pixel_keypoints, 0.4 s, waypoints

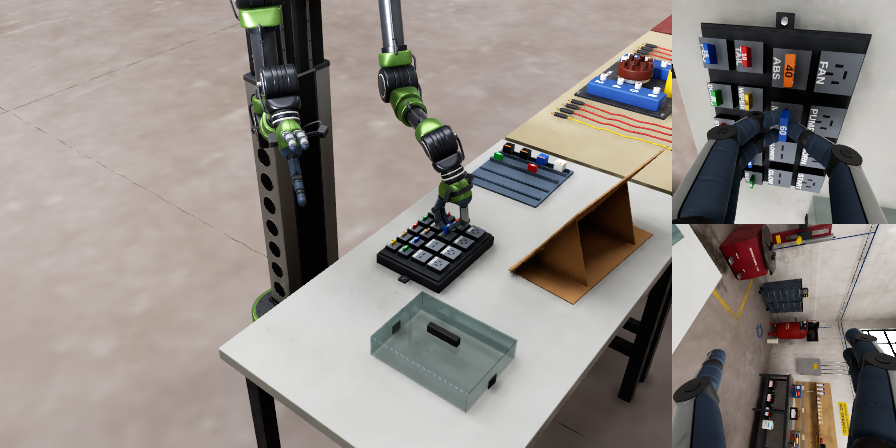R -72 -103 1361, 23 69 -69, 0 -70 -71, 126, tips 0 -75 146, 12 74 147, -12 74 147. L 299 4 1788, -5 77 63, 74 46 -50, 3, tips 0 10 144, 12 -10 145, -12 -10 146. Base. Camera 1966, -4 -81 -58

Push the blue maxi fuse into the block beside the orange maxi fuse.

R453369500465462500462380500t500500500i500500500m500500500 L617454507612510508608507506t500478488i500518491m500519491 B500500500
